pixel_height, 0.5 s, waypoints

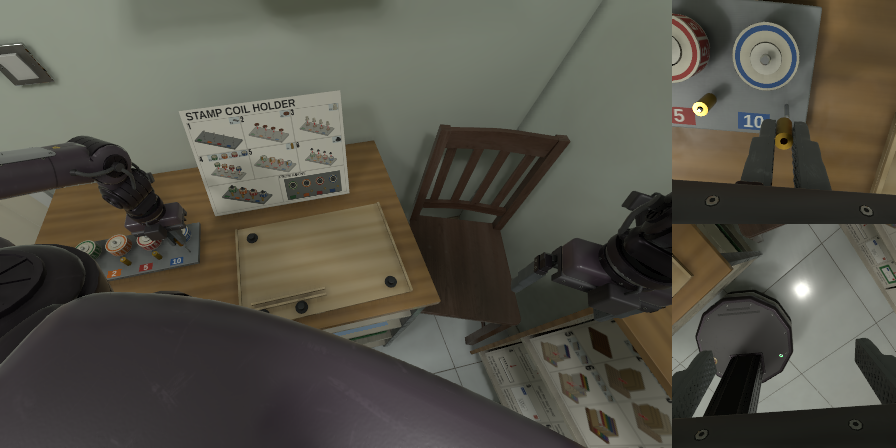R 344 432 134, 0 100 0, 93 0 -38, 110. L -408 641 351, 0 100 0, 97 0 22, 13. Base. Head 22 58. Camera 725, 0 85 53, 100 0 0

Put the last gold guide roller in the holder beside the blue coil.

R558297293500500500500 L178239082500500500487 B500500500
